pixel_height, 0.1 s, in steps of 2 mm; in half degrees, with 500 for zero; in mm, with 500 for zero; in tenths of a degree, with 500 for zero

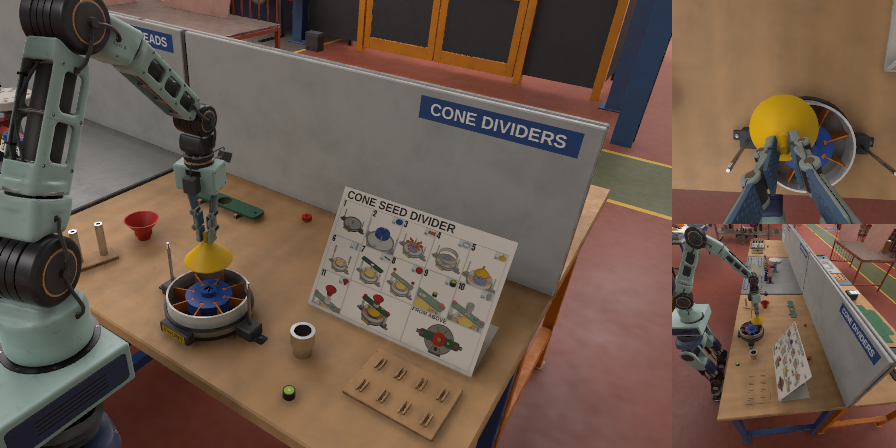R -267 685 1072, 0 100 2, 96 0 -27, 15. Base. Camera 1714, 3 52 86, 100 -5 0

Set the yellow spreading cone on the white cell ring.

R204244515498505501492 B500500500
